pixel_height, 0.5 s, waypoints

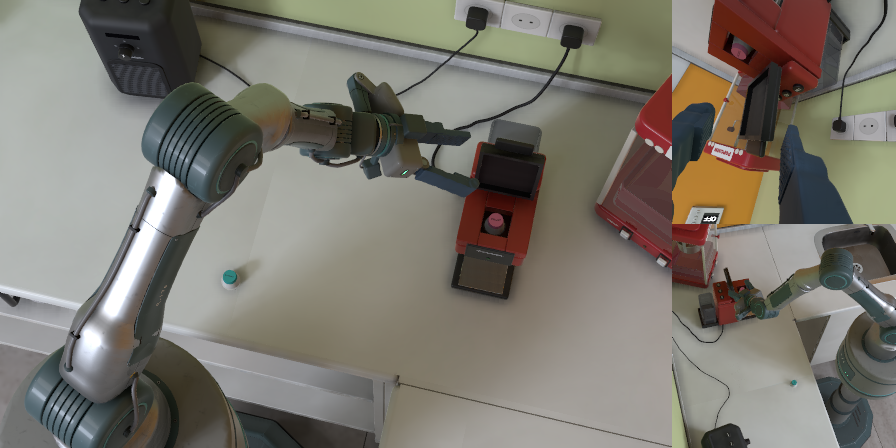R 131 1600 725, 81 55 17, -21 0 98, 70. Camera 1931, -4 94 35, 100 4 0

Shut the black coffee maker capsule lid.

R487157328501508497500
